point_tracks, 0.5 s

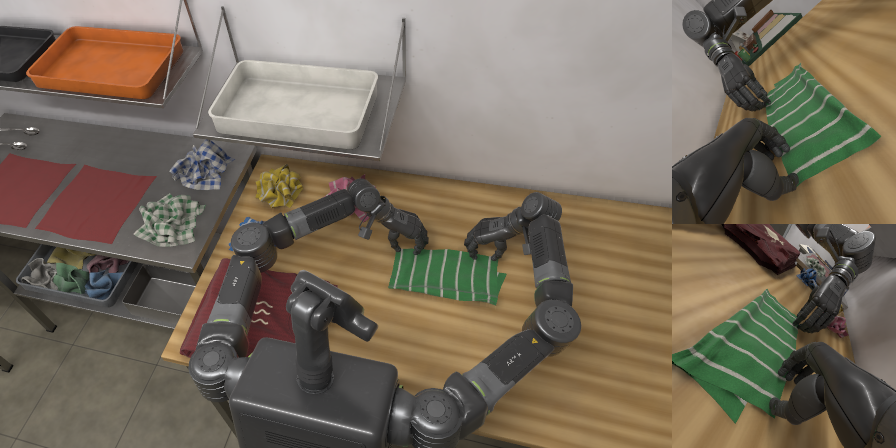R 395 84 1521, 6 62 78, -97 -14 19, 34, tips 15 22 125, 21 71 125, 4 71 125, -12 72 121, -27 74 110. L 194 68 1561, 14 63 77, -97 -7 23, 33, tips 15 -23 124, 21 -71 126, 4 -71 125, -12 -72 122, -28 -74 110. Base. Camera 1293, -10 -62 -78
0: (490.2, 226.8, 1.427)
1: (493.9, 256.1, 1.515)
2: (473.1, 252.9, 1.526)
3: (0.015, 0.022, 0.125)
4: (0.021, 0.071, 0.125)
5: (0.004, 0.071, 0.125)
6: (-0.012, 0.072, 0.121)
7: (-0.027, 0.074, 0.110)
10: (404.3, 220.2, 1.469)
11: (396.4, 247.1, 1.567)
12: (416.0, 248.7, 1.555)
13: (0.015, -0.023, 0.124)
14: (0.021, -0.071, 0.126)
15: (0.004, -0.071, 0.125)
16: (-0.012, -0.072, 0.122)
17: (-0.028, -0.074, 0.110)
base: (0.000, 0.000, 0.000)

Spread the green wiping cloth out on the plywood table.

0: (488.8, 228.9, 1.433)
1: (488.7, 257.2, 1.524)
2: (475.8, 255.3, 1.530)
3: (0.016, 0.040, 0.120)
4: (0.021, 0.061, 0.123)
5: (0.004, 0.066, 0.124)
6: (-0.012, 0.065, 0.121)
7: (-0.027, 0.068, 0.110)
10: (405.1, 222.0, 1.474)
11: (400.6, 249.0, 1.570)
12: (413.4, 250.0, 1.562)
13: (0.016, -0.038, 0.120)
14: (0.021, -0.061, 0.123)
15: (0.004, -0.066, 0.124)
16: (-0.012, -0.065, 0.122)
17: (-0.028, -0.067, 0.110)
